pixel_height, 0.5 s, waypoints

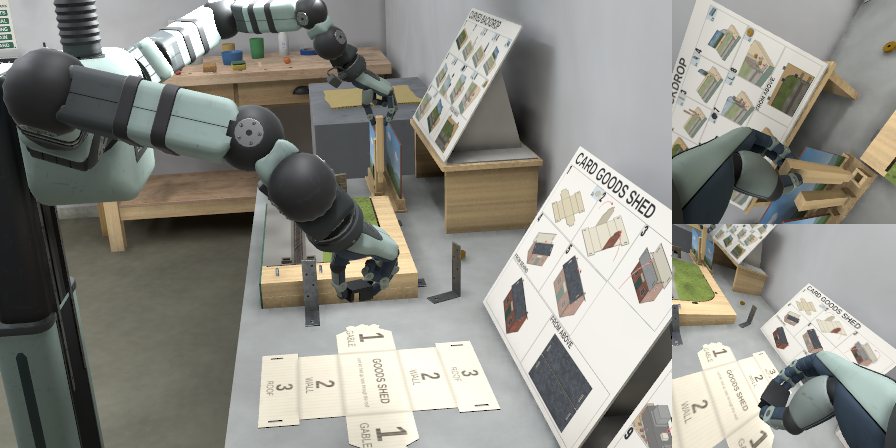R 8 400 848, -14 95 27, 88 0 47, 26, tips 13 17 105, 19 55 105, 5 55 105, -9 37 47. L 75 378 1649, 0 98 18, -100 1 -3, 12, tips 12 -29 104, 20 -53 105, 5 -53 105, -8 -32 49. Base. Camera 590, -2 35 94, 100 5 0

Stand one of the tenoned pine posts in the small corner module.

R358285190500500500485t501509499i499495499m500496499r500500500 L366129223502562500488t502488496i499506498m500505498r500500500 B500500500
